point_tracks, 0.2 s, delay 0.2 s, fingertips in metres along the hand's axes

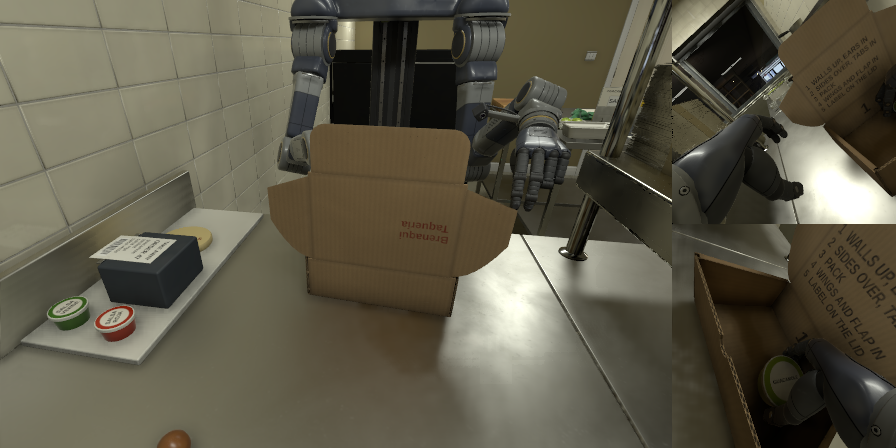R 34 79 669, 1 89 46, 41 42 -81, 82, tips 15 1 124, 23 103 125, 6 94 125, -10 43 56, -22 42 51. L 306 -36 579, -16 98 8, 35 -2 94, 72, tips 15 -4 125, 24 -90 125, 6 -90 125, -10 -40 66, -21 -39 60. Base. Camera 404, 0 -89 -46
0: (353.9, 207.3, 0.613)
1: (341.6, 250.9, 0.710)
2: (365.3, 278.1, 0.627)
3 thumb: (0.015, 0.001, 0.124)
4 index: (0.023, 0.103, 0.125)
5 middle: (0.006, 0.094, 0.125)
6 ring: (-0.010, 0.043, 0.056)
7 little: (-0.022, 0.042, 0.051)
10: (531.9, 129.2, 0.569)
11: (513.8, 202.3, 0.621)
12: (522.0, 200.1, 0.536)
13 thumb: (0.015, -0.004, 0.125)
14 index: (0.024, -0.090, 0.125)
15 middle: (0.006, -0.090, 0.125)
16 ring: (-0.010, -0.040, 0.066)
17 little: (-0.021, -0.039, 0.060)
base: (0.000, 0.000, 0.000)

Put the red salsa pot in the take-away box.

0: (354.0, 207.3, 0.613)
1: (340.5, 249.5, 0.715)
2: (366.9, 279.7, 0.623)
3 thumb: (0.015, -0.007, 0.124)
4 index: (0.023, 0.102, 0.125)
5 middle: (0.006, 0.101, 0.125)
6 ring: (-0.010, 0.041, 0.063)
7 little: (-0.021, 0.039, 0.058)
10: (532.0, 129.2, 0.569)
11: (513.8, 202.2, 0.621)
12: (522.0, 200.1, 0.536)
16 ring: (-0.010, -0.040, 0.067)
